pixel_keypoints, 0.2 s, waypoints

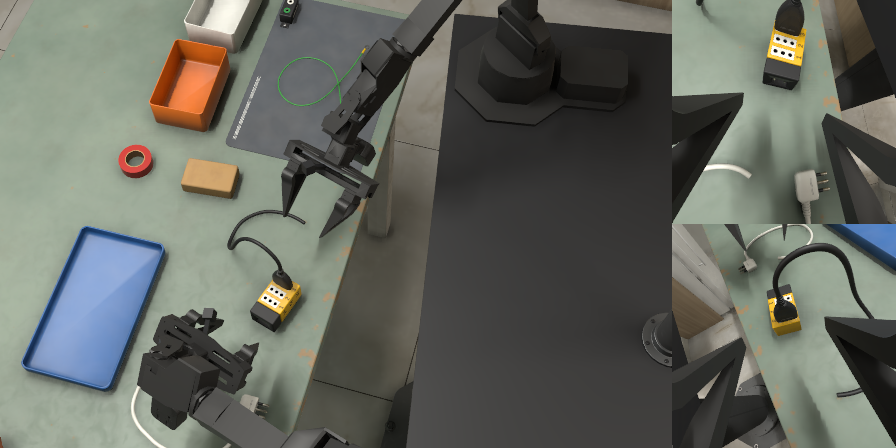R -46 -6 1476, -41 88 25, -83 -47 29, 66. L -151 171 1428, 42 -11 90, 82 47 -32, 66. Camera 1423, -3 -47 -88

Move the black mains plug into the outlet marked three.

R503386499494509499449471499 L354698497421690497376647497
